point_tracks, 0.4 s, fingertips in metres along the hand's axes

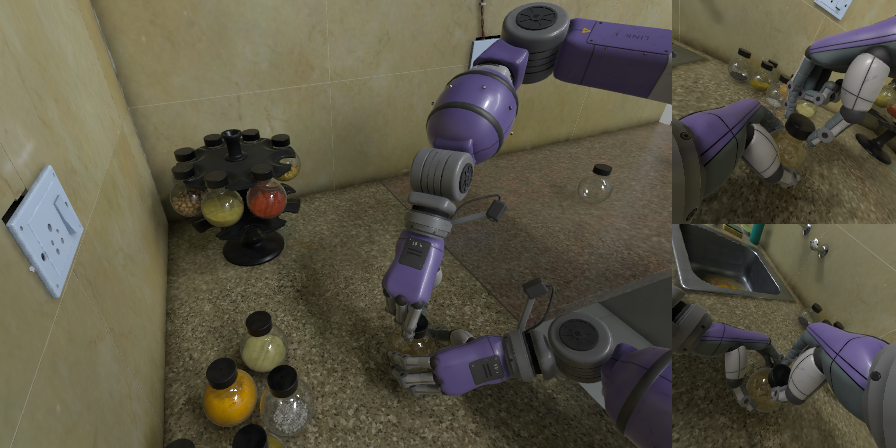R 115 148 551, 5 83 56, -52 50 -69, 21, tips 13 19 124, 15 66 125, 7 45 63, -10 42 56. L 121 190 587, -51 5 86, 79 -37 49, 63, tips 14 -9 124, 21 -86 126, 4 -88 125, -12 -82 122. Camera 534, -4 -82 -56
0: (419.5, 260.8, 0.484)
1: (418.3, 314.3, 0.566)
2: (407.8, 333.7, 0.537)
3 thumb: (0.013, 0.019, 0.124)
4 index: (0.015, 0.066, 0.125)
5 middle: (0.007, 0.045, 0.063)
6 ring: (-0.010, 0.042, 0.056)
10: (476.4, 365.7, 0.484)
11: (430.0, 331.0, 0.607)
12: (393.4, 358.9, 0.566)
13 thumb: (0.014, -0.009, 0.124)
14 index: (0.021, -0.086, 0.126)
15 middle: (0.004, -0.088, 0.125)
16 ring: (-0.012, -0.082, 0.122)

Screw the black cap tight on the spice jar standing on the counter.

0: (416.1, 257.6, 0.489)
1: (412.8, 314.5, 0.566)
2: (405.5, 326.0, 0.548)
3 thumb: (0.017, 0.039, 0.120)
4 index: (0.018, 0.047, 0.119)
6 ring: (-0.010, 0.043, 0.056)
10: (475.3, 365.2, 0.486)
11: (426.3, 332.3, 0.605)
12: (396.1, 355.2, 0.572)
13 thumb: (0.017, -0.032, 0.121)
14 index: (0.020, -0.073, 0.125)
15 middle: (0.004, -0.079, 0.124)
16 ring: (-0.011, -0.079, 0.122)
